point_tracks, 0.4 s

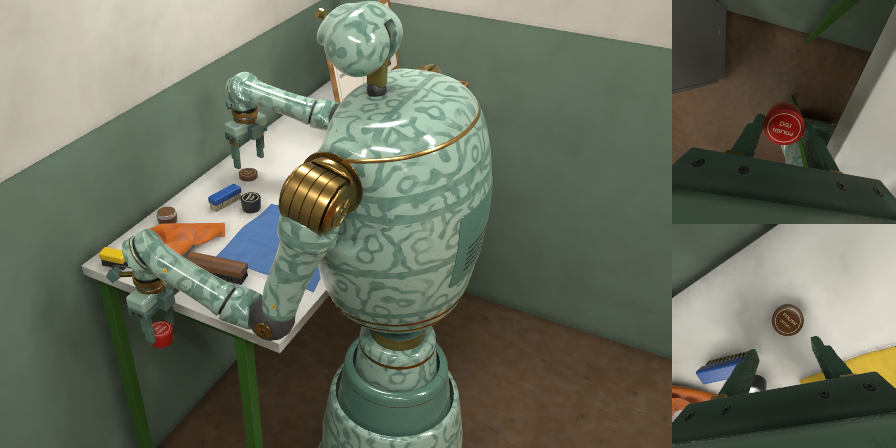R -241 -181 2016, 1 82 57, 68 -42 60, 73. L -383 227 1585, 1 82 57, 47 -50 72, 53. Base. Camera 1075, 0 -82 -57
0: (244.4, 118.2, 1.948)
1: (235.0, 163.7, 1.988)
2: (260.4, 151.5, 2.043)
10: (150.6, 284.5, 1.517)
11: (169.5, 317.2, 1.611)
12: (147.8, 337.6, 1.559)
base: (0.000, 0.000, 0.000)

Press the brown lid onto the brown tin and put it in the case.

0: (243.4, 117.6, 1.970)
1: (232.9, 162.0, 2.013)
2: (260.0, 151.0, 2.063)
10: (150.6, 284.5, 1.517)
11: (168.2, 318.6, 1.608)
12: (149.4, 336.1, 1.562)
